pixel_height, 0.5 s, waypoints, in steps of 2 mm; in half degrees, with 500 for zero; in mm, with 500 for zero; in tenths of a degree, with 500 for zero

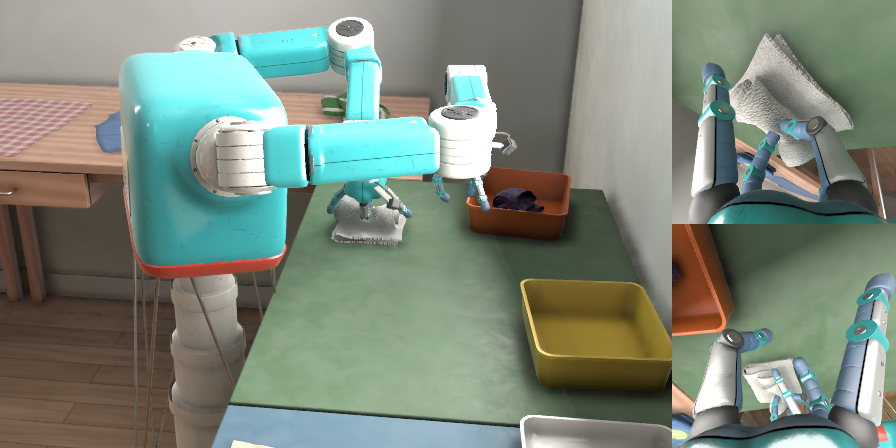R 232 623 1503, 0 100 0, -92 0 -40, 37, tips 0 -26 123, 94 0 110, 0 25 123, -96 0 108. L 63 690 1571, 8 88 47, -14 47 -87, 3, tips 0 4 120, 81 0 120, 0 -13 123, -75 0 122. Base. Camera 1545, 0 42 91, 100 0 0

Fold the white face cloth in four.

R457192462500500500499t500500500i503500497m500501499r500500500 L366223418502500500497t500476479i505500497m500541460r499500500 B500500500
